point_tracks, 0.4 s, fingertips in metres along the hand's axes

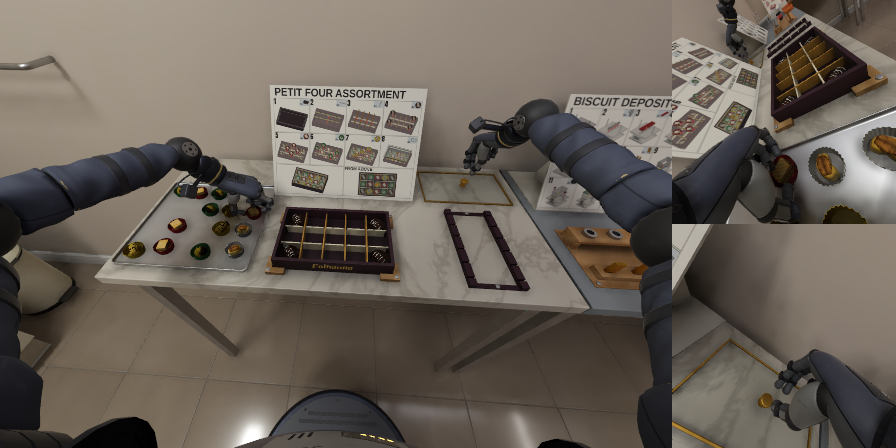R 404 -167 705, 0 67 75, 7 -74 66, 14, tips 15 32 124, 24 62 125, 7 61 125, -10 40 66, -21 39 59. L -231 -28 671, 0 67 75, -98 15 -14, 25, tips 16 -19 107, 16 -74 108, 6 -44 74, -10 -40 66, -21 -39 59. Base. Head 2 48. Camera 489, 0 -67 -74
0: (490.4, 128.1, 0.616)
1: (472.5, 170.4, 0.694)
2: (468.9, 163.6, 0.717)
3 thumb: (0.015, 0.032, 0.124)
4 index: (0.024, 0.062, 0.125)
5 middle: (0.007, 0.061, 0.125)
6 ring: (-0.010, 0.040, 0.066)
7 little: (-0.021, 0.039, 0.059)
10: (241.1, 179.0, 0.582)
11: (245.4, 214.2, 0.668)
12: (261.7, 211.9, 0.674)
13 thumb: (0.016, -0.019, 0.107)
14 index: (0.016, -0.074, 0.108)
15 middle: (0.006, -0.044, 0.074)
16 ring: (-0.010, -0.040, 0.066)
17 little: (-0.021, -0.039, 0.059)
base: (0.000, 0.000, 0.000)
head: (0.040, 0.837)

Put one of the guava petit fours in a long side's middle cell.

0: (490.4, 128.1, 0.616)
1: (472.5, 170.3, 0.694)
2: (468.9, 163.6, 0.717)
4 index: (0.024, 0.062, 0.126)
10: (241.0, 179.0, 0.582)
11: (248.1, 213.8, 0.669)
12: (258.8, 212.3, 0.673)
13 thumb: (0.016, -0.021, 0.106)
14 index: (0.016, -0.071, 0.106)
15 middle: (0.006, -0.044, 0.072)
16 ring: (-0.010, -0.040, 0.063)
17 little: (-0.021, -0.039, 0.056)
